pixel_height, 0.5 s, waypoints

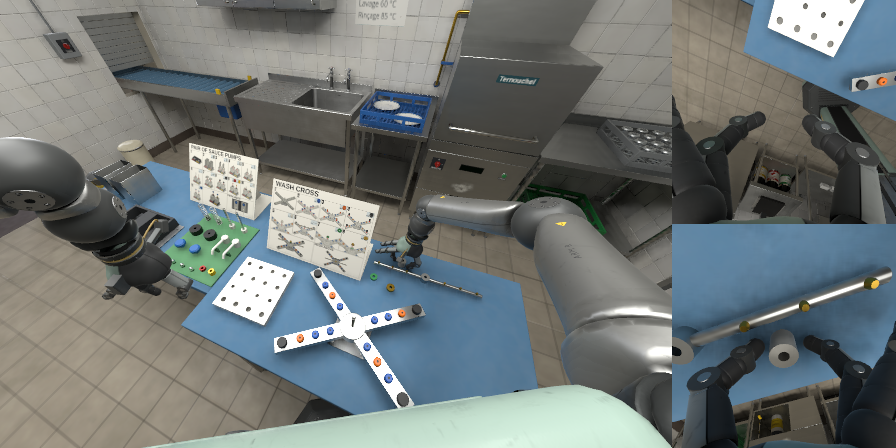R 265 761 499, -6 100 3, -81 -6 58, 40, tips 0 -30 144, 23 103 129, 0 28 147, -23 103 129. L -355 445 218, -9 100 1, 99 9 -6, 38, tips 0 29 145, 23 -102 129, 0 -27 146, -23 -102 130. Base. Head -7 47. Camera 780, 0 73 68, 100 0 0

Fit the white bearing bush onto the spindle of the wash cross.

R401261021500500501491t500504501i500501499m500495500r500501499 L168290334500500500500t500500500i500500500m500500500r500498499 B500500500
